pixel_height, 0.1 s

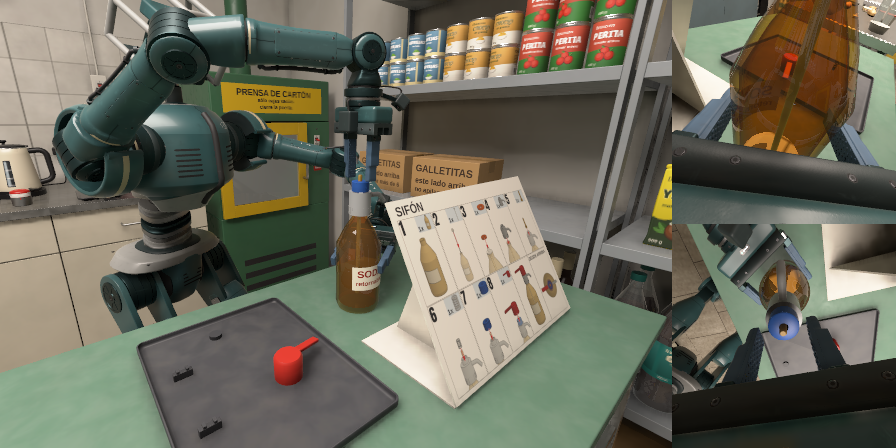R 48 98 658, -1 100 0, 62 1 -79, 48. L 47 284 654, -40 25 -88, -91 1 41, 92. Base. Camera 382, 0 29 96, 100 -1 0

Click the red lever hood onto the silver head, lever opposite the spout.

R357160309500497500500 L357261098500500500490 B500500500
